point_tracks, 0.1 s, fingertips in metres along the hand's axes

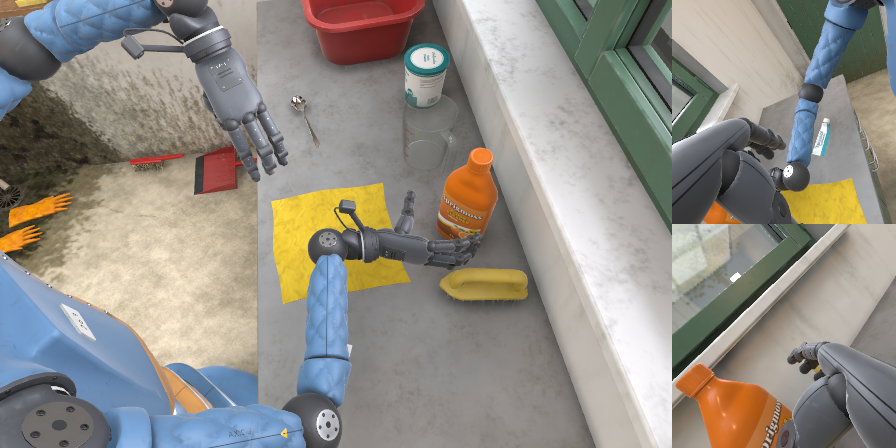R 198 -13 836, 72 -56 41, 69 58 -43, 96, tips 16 -28 115, 31 120 115, 6 121 116, -19 121 112. L -143 -120 698, 7 54 84, -56 -67 48, 96, tips 17 13 122, 29 -106 123, 6 -107 125, -18 -107 121. Camera 1764, -7 -54 -84
0: (399.1, 254.3, 0.787)
1: (418.5, 198.3, 0.861)
2: (468.6, 234.9, 0.811)
3 thumb: (0.016, -0.028, 0.115)
4 index: (0.031, 0.120, 0.115)
5 middle: (0.006, 0.121, 0.116)
6 ring: (-0.019, 0.121, 0.112)
10: (219.4, 82.5, 0.597)
11: (225.0, 123.3, 0.726)
12: (260.3, 168.2, 0.670)
13 thumb: (0.017, 0.013, 0.122)
14 index: (0.029, -0.106, 0.123)
15 middle: (0.006, -0.107, 0.125)
16 ring: (-0.018, -0.107, 0.121)

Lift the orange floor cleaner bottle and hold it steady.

0: (413.4, 242.2, 0.807)
1: (431.0, 188.8, 0.881)
2: (480.6, 224.0, 0.832)
3 thumb: (0.017, -0.028, 0.115)
4 index: (0.030, 0.120, 0.115)
10: (220.4, 82.7, 0.599)
11: (225.6, 123.4, 0.727)
12: (260.9, 168.2, 0.672)
